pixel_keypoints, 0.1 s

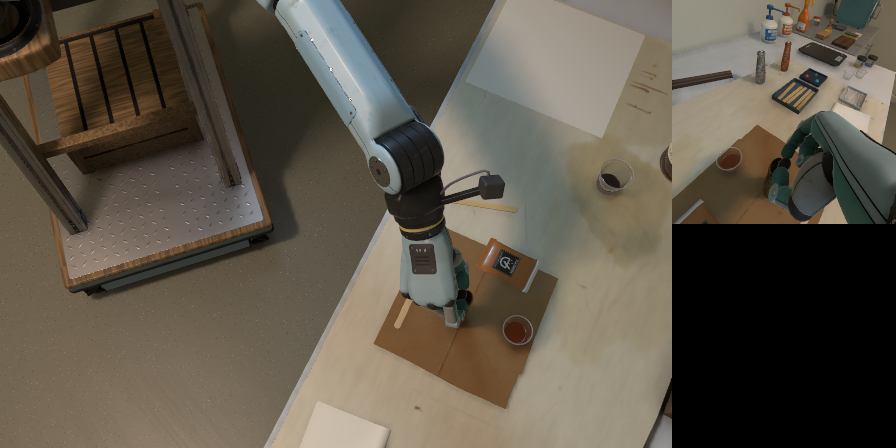R 177 103 1014, 47 39 79, -16 92 -36, 5, tips 18 31 106, 18 59 108, 6 43 68, -10 41 61, -21 40 55. Camera 1098, -2 -36 -93

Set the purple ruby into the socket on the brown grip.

R599570504629602504628622505t500502499i501497499m500500500r500500500l501500501
